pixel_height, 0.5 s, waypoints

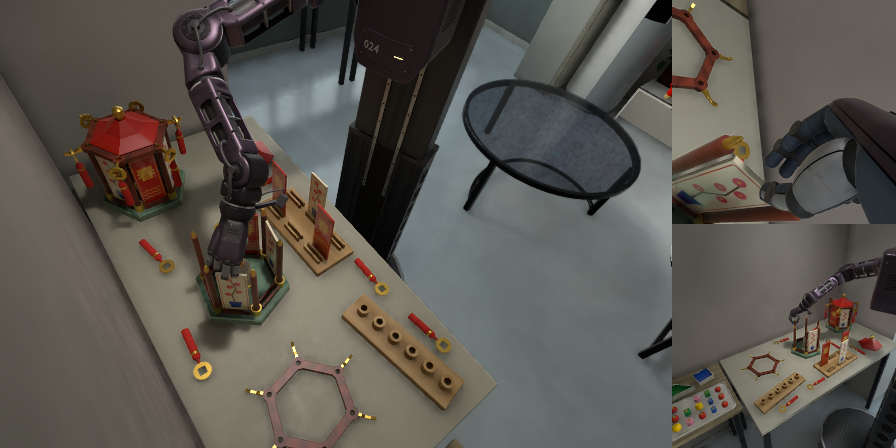R -125 692 410, -19 98 -1, -4 -2 -100, 11, tips 13 27 105, 20 51 106, 5 51 106, -8 34 55, -18 33 50. Base. Camera 910, 10 78 61, 99 -12 0

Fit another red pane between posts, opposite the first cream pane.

R228246226501504499511t500495500i500506500m500505500l500500500 B500500500
